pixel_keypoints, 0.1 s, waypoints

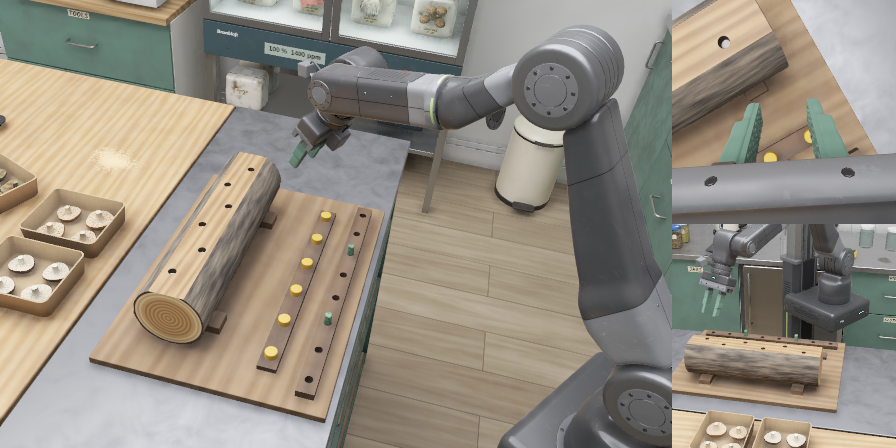R -59 -128 1187, -43 49 76, 62 -45 64, 38. Camera 838, 9 -77 -64

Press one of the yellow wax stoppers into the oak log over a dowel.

R514397545478458543497440541
